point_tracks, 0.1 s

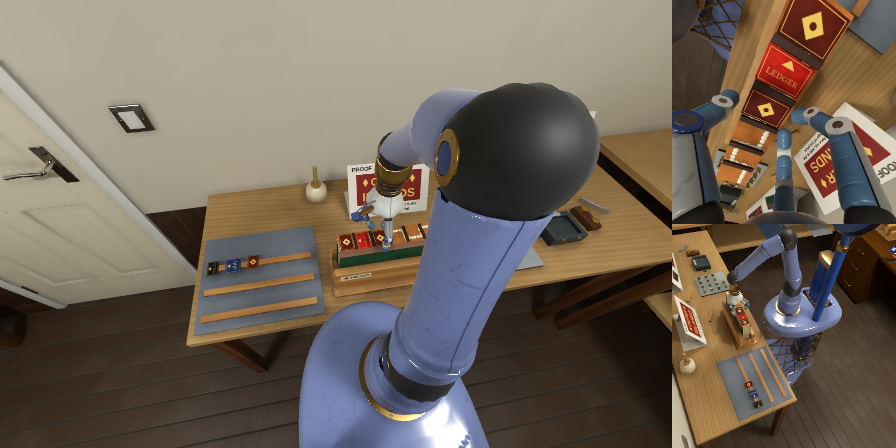R 116 9 706, 0 59 81, -14 -80 59, 50, tips 0 -63 147, 15 9 147, -15 9 146. Base. Head -10 54. Camera 1596, 0 -59 -81
0: (385.3, 196.1, 0.610)
1: (381.4, 237.1, 0.686)
2: (375.3, 216.1, 0.727)
3: (0.000, -0.063, 0.147)
4: (0.015, 0.009, 0.147)
5: (-0.015, 0.009, 0.146)
base: (0.000, 0.000, 0.000)
head: (-0.176, 0.941)

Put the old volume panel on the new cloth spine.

0: (385.5, 193.2, 0.602)
1: (381.5, 235.1, 0.678)
2: (375.3, 213.9, 0.719)
3: (0.000, -0.061, 0.147)
4: (0.016, 0.009, 0.147)
5: (-0.016, 0.010, 0.147)
